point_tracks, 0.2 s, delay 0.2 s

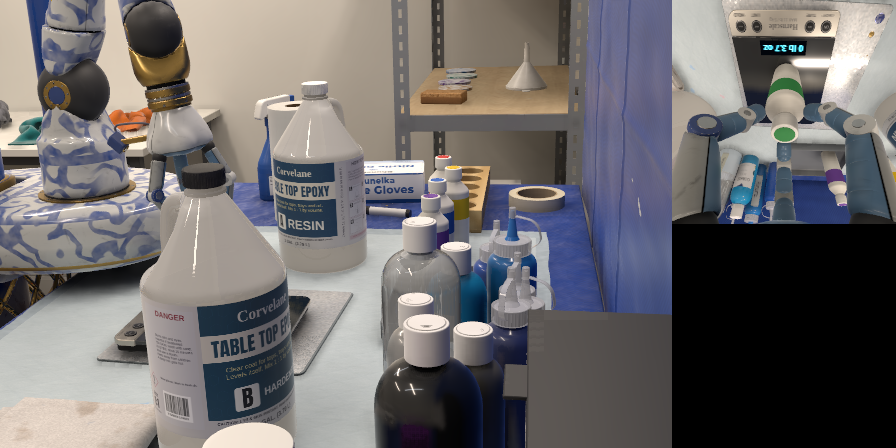R -191 -13 1192, 19 95 23, 66 -30 69, 46, tips 0 -31 146, 28 16 146, -26 15 146. Base. Camera 503, -5 -95 -29
0: (175.6, 127.7, 1.165)
1: (176.8, 220.5, 1.169)
2: (214.1, 206.5, 1.215)
3: (0.000, -0.031, 0.146)
4: (0.028, 0.016, 0.146)
5: (-0.026, 0.015, 0.146)
base: (0.000, 0.000, 0.000)

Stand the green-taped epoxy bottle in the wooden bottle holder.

0: (185.1, 126.8, 1.156)
1: (174.7, 220.1, 1.164)
2: (215.8, 207.0, 1.215)
3: (0.000, -0.033, 0.146)
4: (0.030, 0.017, 0.146)
5: (-0.029, 0.017, 0.146)
